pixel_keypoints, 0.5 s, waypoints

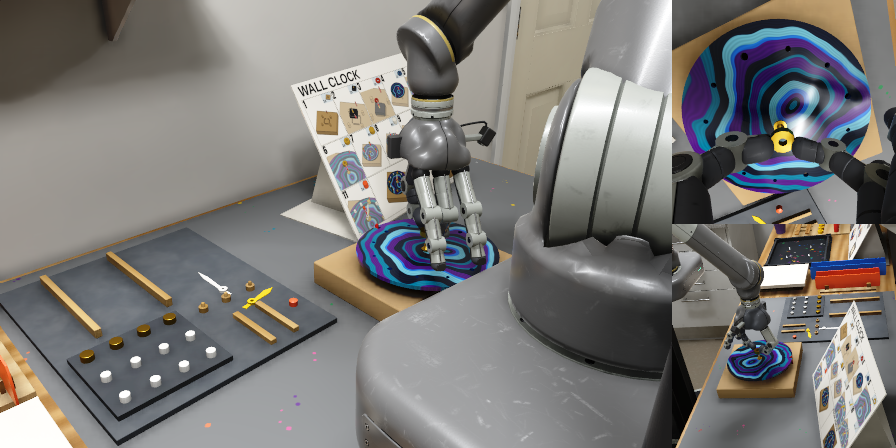R 140 9 946, 3 92 38, 27 36 -89, 15, tips 0 -21 158, 30 105 171, 0 17 160, -30 106 171. Base. Camera 529, -1 -90 -44

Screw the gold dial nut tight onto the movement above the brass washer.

R592414510587521503592529517t500503498m500496498r500500500 B500500500
